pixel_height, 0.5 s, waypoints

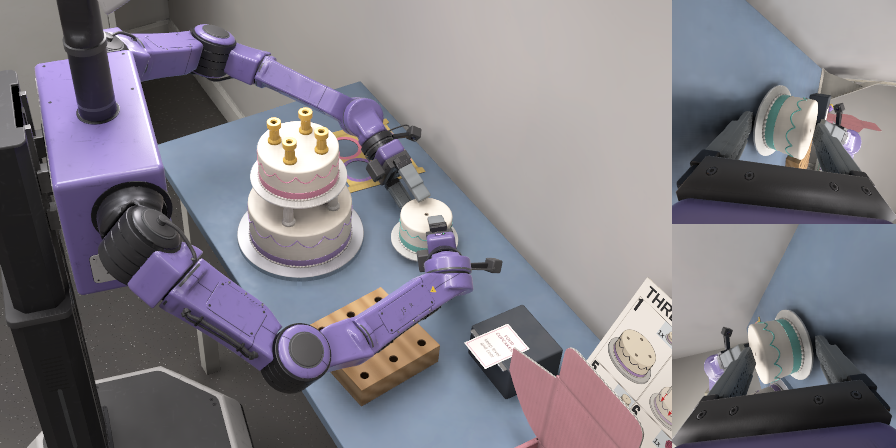R 203 1421 1441, 1 48 88, 15 86 -48, 84. L 166 1420 1556, 52 46 -72, 15 -88 -45, 85. Base. Camera 1474, 0 69 72, 100 -1 0

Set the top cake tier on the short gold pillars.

R436238055500500500501 L417203058500500500501 B500500500
